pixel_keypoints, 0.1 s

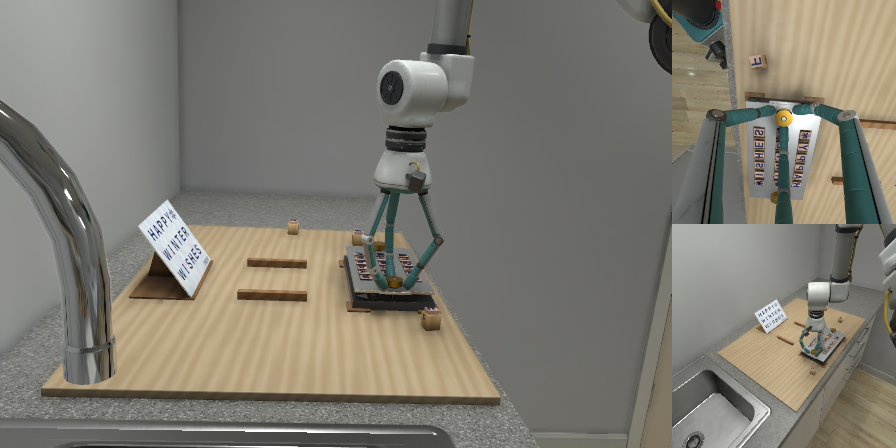R 91 87 904, -5 97 25, -92 -14 36, 30, tips 0 -21 199, 19 11 199, -18 10 199. Base. Camera 360, 5 -97 -25

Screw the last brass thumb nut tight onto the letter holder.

R563470500573582513540582486t500498501i502501500m499501500 B500500500
